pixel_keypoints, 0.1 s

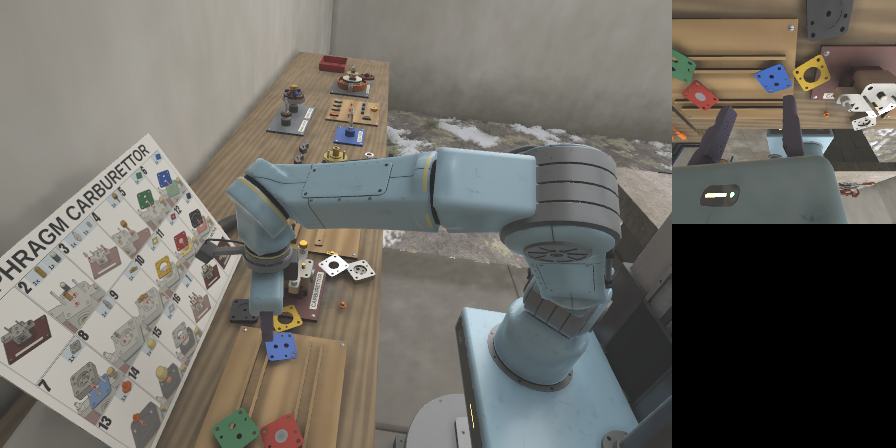R -105 120 616, -8 79 60, -10 -61 79, 57. Camera 579, 8 -79 -60

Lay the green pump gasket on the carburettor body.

R414573436423692444414630444
